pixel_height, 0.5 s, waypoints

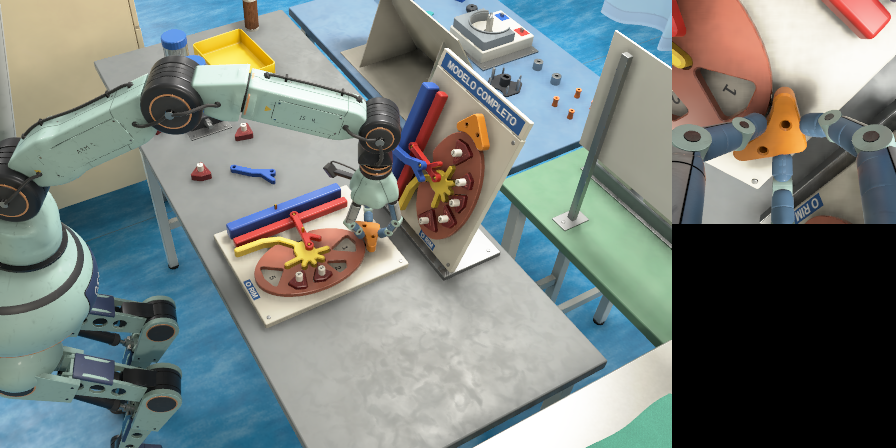R 72 1061 990, -2 100 -2, 81 3 59, 31, tips 0 -24 146, 21 11 146, -21 10 146. Base. Camera 1104, 0 73 68, 100 0 0

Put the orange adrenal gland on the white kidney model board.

R369227038500500500487t500499500i501500500m499500500 B500500500
